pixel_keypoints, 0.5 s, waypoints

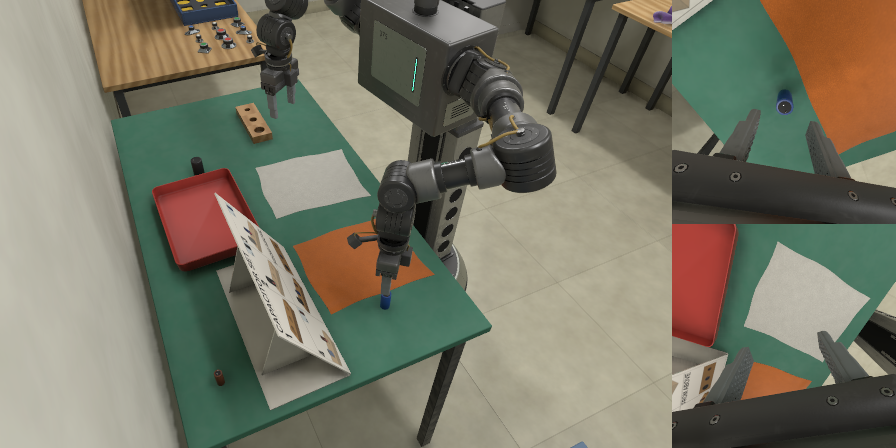R -146 -323 1359, 0 70 71, 49 -62 61, 74. L 123 132 1170, 0 70 71, 27 -68 68, 53. Base. Camera 1032, 0 -70 -71

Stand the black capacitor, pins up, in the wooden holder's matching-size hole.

R422276521411337538441332504 L555534504554566504548601504 B500500500
